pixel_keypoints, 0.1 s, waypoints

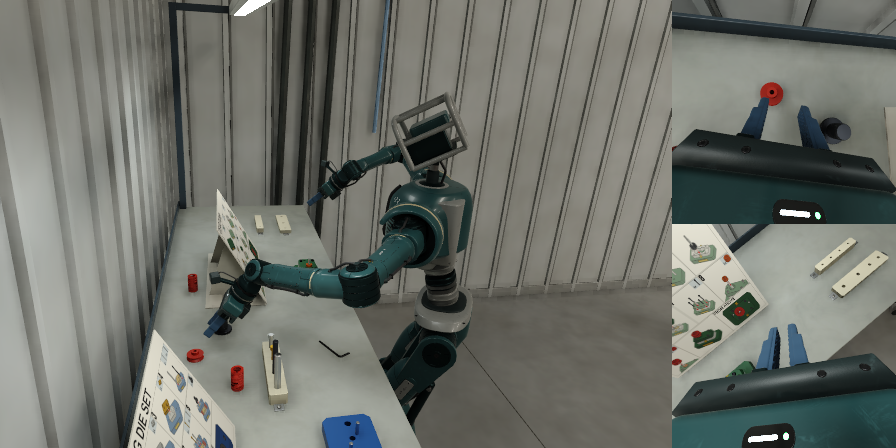R -94 -86 1918, -73 53 42, 30 -31 90, 13. L -331 273 1321, -66 72 23, -4 -34 94, 42. Base. Camera 817, 6 -94 -35

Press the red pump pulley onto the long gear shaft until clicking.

R498439500 L396617491369655490365673490 B500500500
